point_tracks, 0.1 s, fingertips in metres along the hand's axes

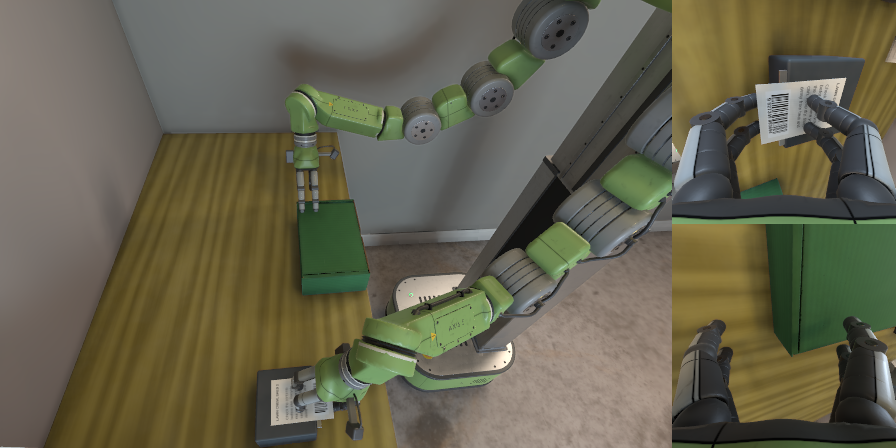R -83 -79 950, -1 88 47, 14 46 -87, 126, tips 18 -74 147, 18 74 147, -18 74 147, -18 -74 147. L -35 324 624, -43 62 66, -90 -20 -40, 50, tips 19 33 147, 18 -33 147, -18 -33 147, -18 33 147. Base. Camera 1546, 7 -65 -76
0: (304.8, 154.3, 0.894)
1: (304.6, 186.0, 1.014)
2: (307.9, 206.0, 0.886)
3 thumb: (0.018, -0.074, 0.147)
4 index: (0.018, 0.074, 0.147)
5 middle: (-0.018, 0.074, 0.147)
6 ring: (-0.018, -0.074, 0.147)
10: (345.0, 374.9, 0.544)
11: (299.0, 395.0, 0.610)
12: (333.2, 394.8, 0.638)
13 thumb: (0.019, 0.033, 0.147)
14 index: (0.018, -0.033, 0.147)
15 middle: (-0.018, -0.033, 0.147)
16 ring: (-0.018, 0.033, 0.147)
base: (0.000, 0.000, 0.000)

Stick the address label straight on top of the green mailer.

0: (304.9, 154.3, 0.894)
1: (304.7, 186.0, 1.014)
2: (308.0, 205.9, 0.887)
3 thumb: (0.018, -0.074, 0.146)
10: (342.3, 374.6, 0.543)
11: (298.6, 394.8, 0.610)
12: (328.4, 394.7, 0.634)
13 thumb: (0.019, 0.028, 0.147)
14 index: (0.018, -0.029, 0.147)
15 middle: (-0.018, -0.027, 0.147)
16 ring: (-0.018, 0.028, 0.147)
